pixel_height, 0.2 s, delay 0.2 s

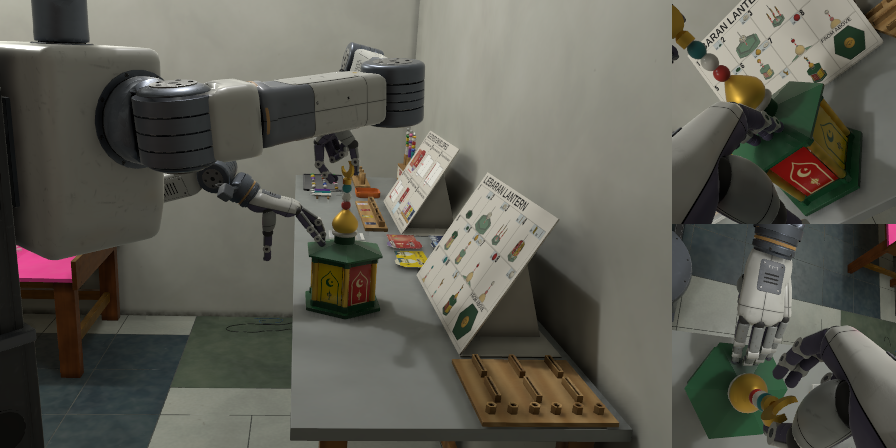R 25 250 1294, 34 93 -16, -84 37 38, 36, tips 12 21 124, 24 73 125, 6 73 125, -10 40 66, -21 39 60. L -70 408 1271, 30 95 2, -95 30 -6, 96, tips 15 12 123, 21 -106 124, 4 -106 125, -13 -107 122, -28 -104 102. Base. Camera 528, 1 27 96, 100 -4 0

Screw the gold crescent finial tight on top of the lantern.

R339172279502488506503t504497501m500500500r500500499l501500499 L292252109499500505492t500500500m500515502 B500500500
